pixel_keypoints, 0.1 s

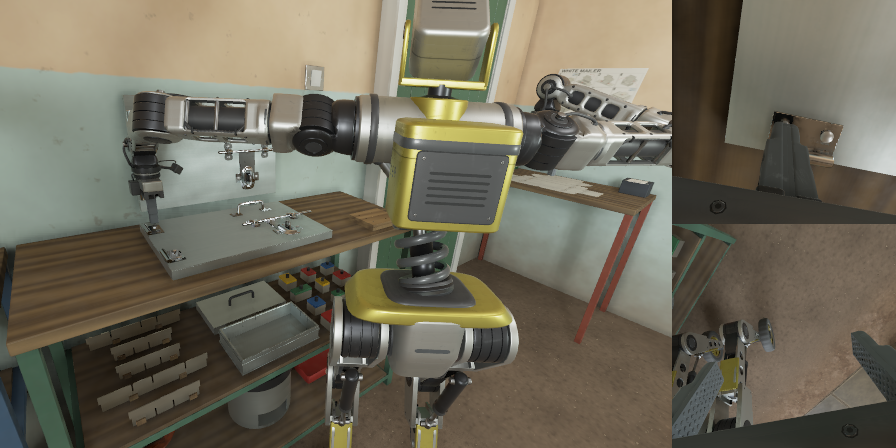R 533 -149 914, -6 93 36, 100 5 4, 110. L -518 -16 946, -6 93 37, 63 32 -71, 0. Base. Camera 415, 6 -93 -36

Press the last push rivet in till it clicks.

R706350499669416500715420500 L311408470319473471317471472 B500500500
